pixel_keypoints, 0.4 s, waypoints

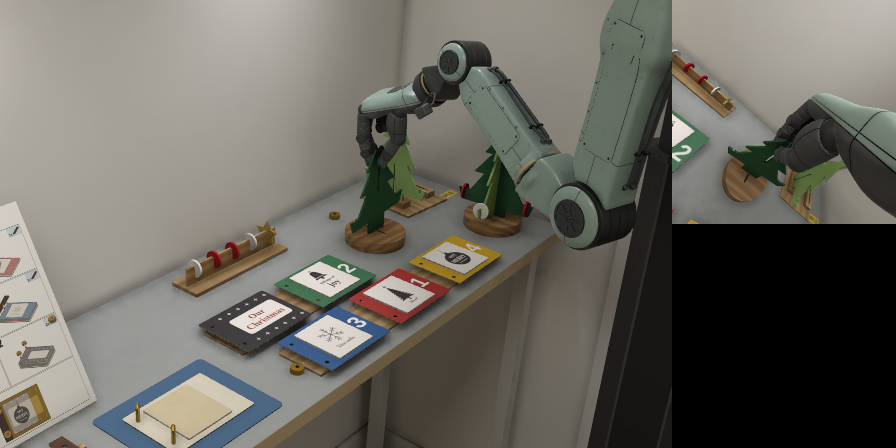R 76 -122 1797, -10 80 59, -82 -40 41, 0, tips 20 47 148, 30 64 150, 8 63 150, -13 52 67. Camera 862, 5 -90 -44

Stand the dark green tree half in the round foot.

R547311501544401501535396501t501522491i498489496m500488494r500500500
